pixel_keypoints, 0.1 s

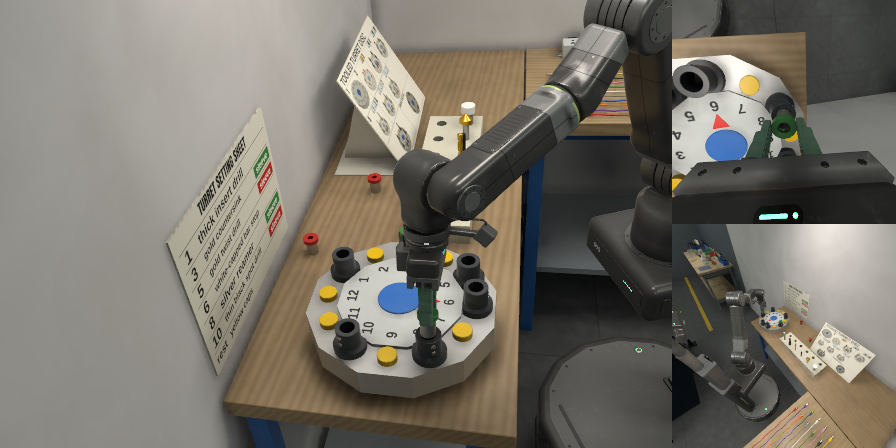R 145 136 1003, 8 89 44, -25 45 -86, 33. Base. Camera 895, -13 -79 -60

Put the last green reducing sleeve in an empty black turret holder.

R589529501592618496589639509 B500500500
